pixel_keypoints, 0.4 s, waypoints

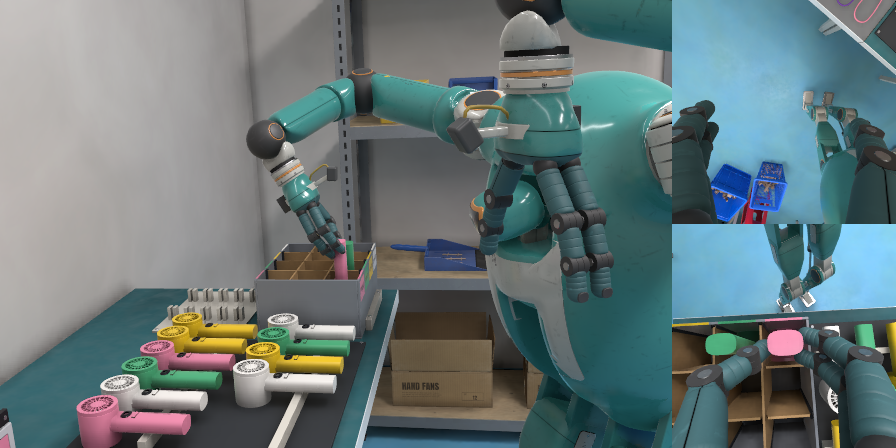R 0 41 1303, 55 83 7, -19 20 -96, 22, tips 0 -20 145, 12 21 147, -12 17 146. L 176 31 626, 5 97 23, -34 -20 92, 126, tips 0 75 145, 12 -74 147, -12 -74 147. Base. Camera 497, -5 -97 -23

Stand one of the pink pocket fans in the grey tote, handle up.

R465464503501542497498547509t500511496i500485495m500496499 L697348500 B500500500
